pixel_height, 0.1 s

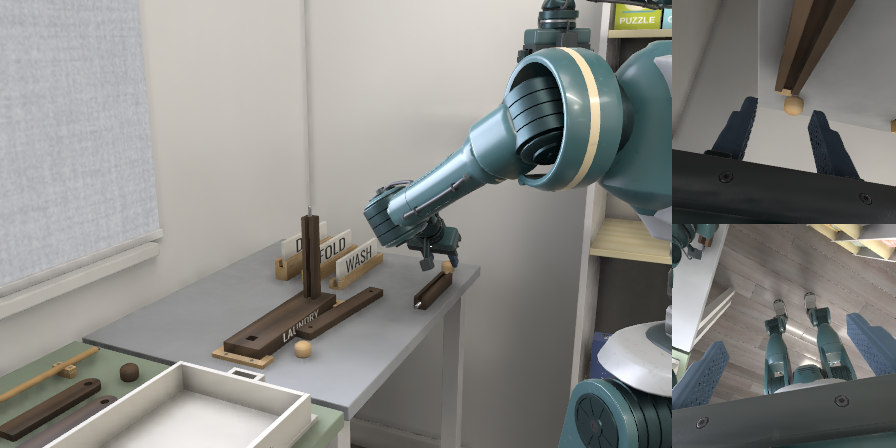R 405 103 1257, 0 100 0, 98 0 22, 110. L 237 489 1453, 33 72 61, -88 0 48, 48. Base. Camera 560, 0 26 96, 100 2 0

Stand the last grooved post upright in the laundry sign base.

R552095457 L440267049500499500500 B500500500
